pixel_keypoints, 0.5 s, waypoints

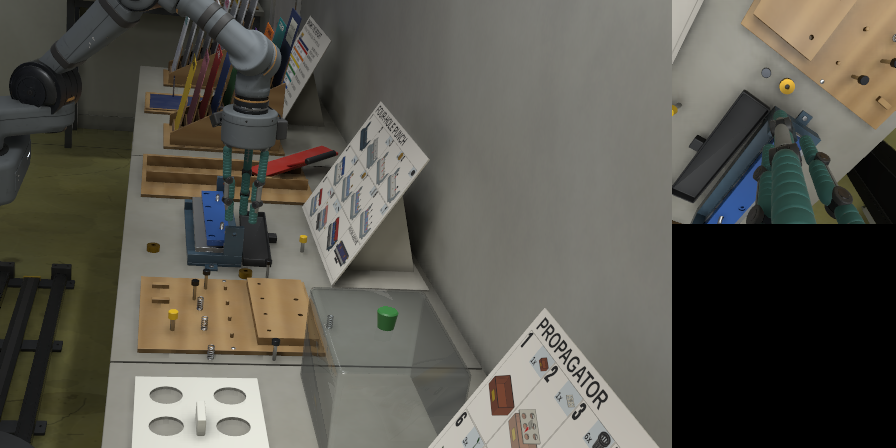R -177 -22 1799, -11 93 36, -2 36 -93, 36. Base. Camera 742, 12 -93 -35

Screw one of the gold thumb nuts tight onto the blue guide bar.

R417444494415528494407543494 B500500500
